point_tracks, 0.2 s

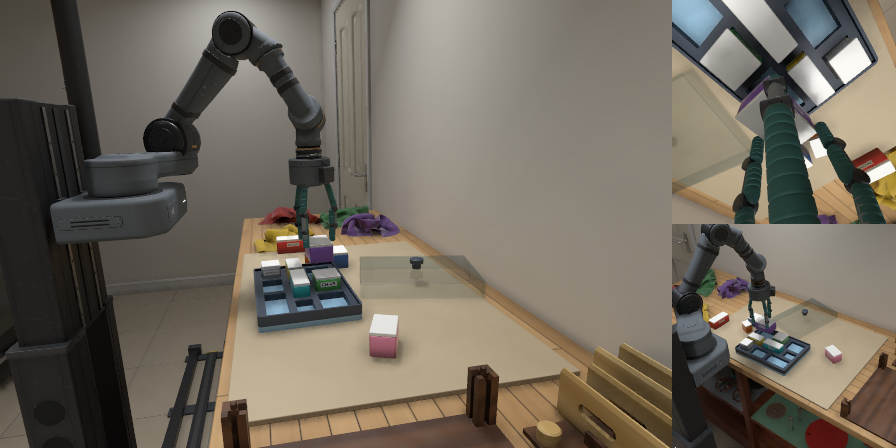R -57 35 1021, 4 97 22, -97 9 -21, 81. Base. Camera 396, -3 -97 -23
0: (309.9, 189.4, 0.995)
1: (332.0, 235.1, 1.032)
2: (292.3, 238.9, 1.011)
base: (0.000, 0.000, 0.000)

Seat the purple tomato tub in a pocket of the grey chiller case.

0: (310.0, 193.2, 0.998)
1: (331.0, 238.7, 1.035)
2: (293.7, 242.2, 1.015)
